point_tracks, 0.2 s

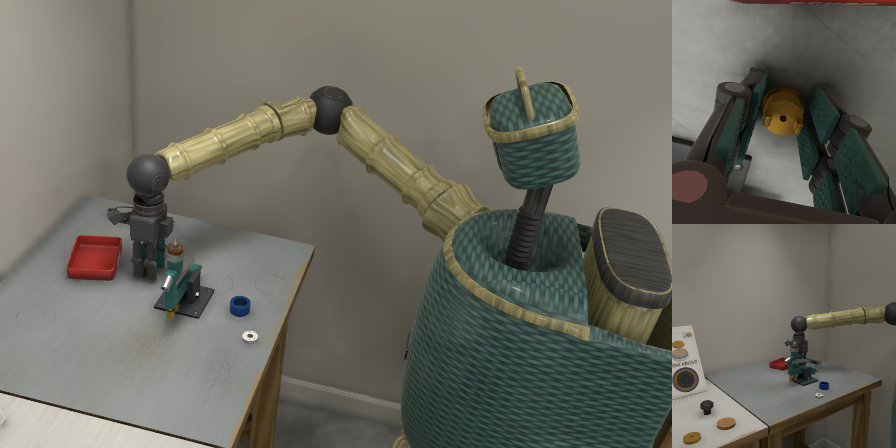R -415 91 1642, -13 83 54, 18 -51 84, 37. Camera 1033, 13 -83 -54
0: (147.9, 218.8, 1.578)
1: (143.4, 271.2, 1.618)
2: (153.4, 257.0, 1.666)

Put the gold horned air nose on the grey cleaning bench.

0: (147.9, 218.8, 1.577)
1: (143.3, 271.2, 1.617)
2: (153.5, 256.8, 1.665)
